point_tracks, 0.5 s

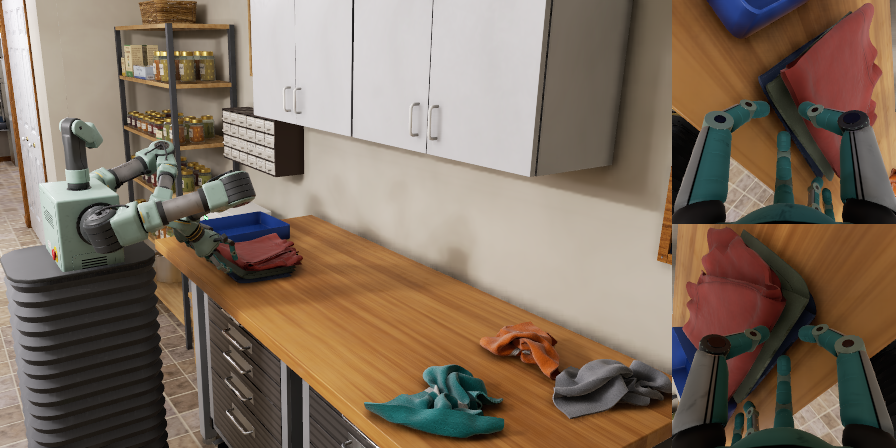R -356 131 2089, 55 63 55, -63 74 -21, 39, tips 0 -28 147, 24 14 147, -24 14 147. L -455 88 2234, 55 62 56, 63 -75 22, 39, tips 0 28 147, 24 -13 147, -24 -14 147. Base. Camera 765, 1 -96 -28
0: (203.2, 240.5, 2.023)
1: (233.3, 255.9, 2.095)
2: (221.3, 269.4, 2.083)
3: (0.000, -0.028, 0.147)
4: (0.024, 0.014, 0.147)
5: (-0.024, 0.014, 0.147)
10: (183.3, 226.7, 2.167)
11: (212.0, 241.5, 2.241)
12: (200.7, 254.1, 2.228)
13: (0.000, 0.028, 0.147)
14: (0.024, -0.013, 0.147)
15: (-0.024, -0.014, 0.147)
base: (0.000, 0.000, 0.000)

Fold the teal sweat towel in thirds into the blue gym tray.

0: (203.1, 240.5, 2.022)
1: (233.2, 255.9, 2.095)
2: (221.3, 269.4, 2.083)
4: (0.023, 0.014, 0.147)
10: (183.2, 226.7, 2.167)
11: (211.9, 241.5, 2.240)
12: (200.7, 254.1, 2.228)
13: (0.000, 0.027, 0.147)
14: (0.024, -0.014, 0.147)
15: (-0.024, -0.013, 0.147)
base: (-0.005, 0.000, 0.000)
